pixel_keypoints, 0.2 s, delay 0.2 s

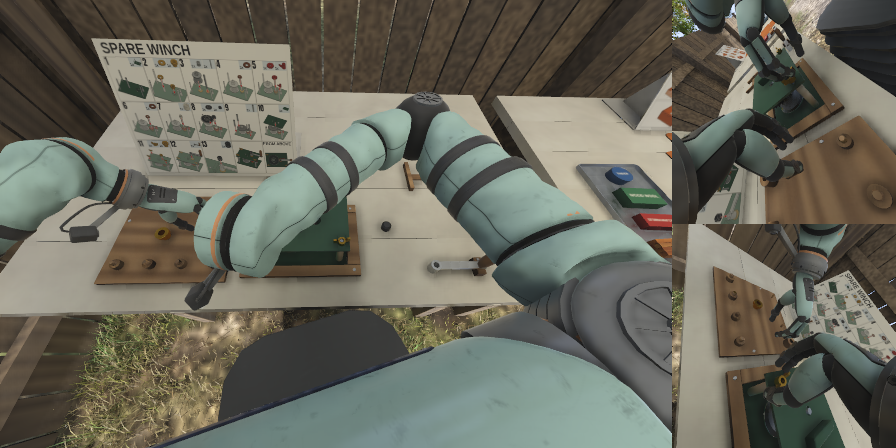R -168 41 405, -3 50 87, -66 -66 35, 31, tips 13 17 104, 20 59 105, 6 62 105. L -283 2 466, -4 50 86, -96 23 -18, 26, tips 13 -20 105, 20 -59 106, 5 -59 106. Base. Camera 501, 4 -50 -87

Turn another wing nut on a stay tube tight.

R398465569428536551413506553t500500499i500502500m500500500 L329444501352504501375496501t500501500i500500500m500500500 B500500500
